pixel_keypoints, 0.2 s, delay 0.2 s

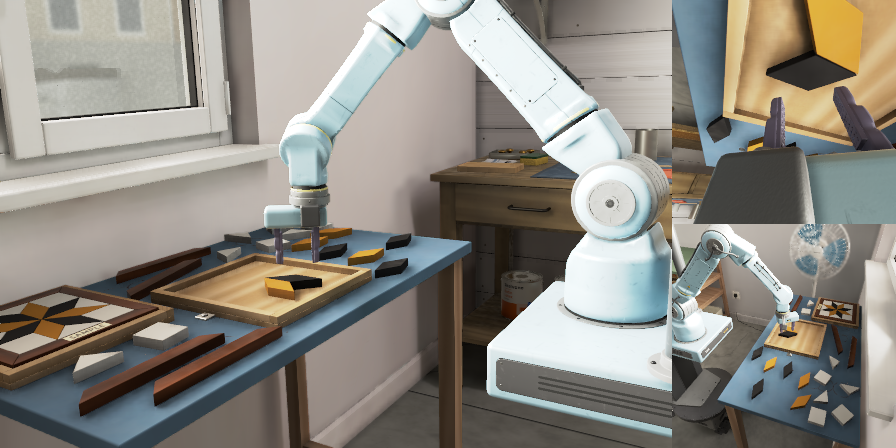R -42 54 1176, 3 98 21, -100 4 -3, 49. Camera 1146, -4 -98 -22

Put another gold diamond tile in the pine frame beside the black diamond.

R510429567530525559493524572
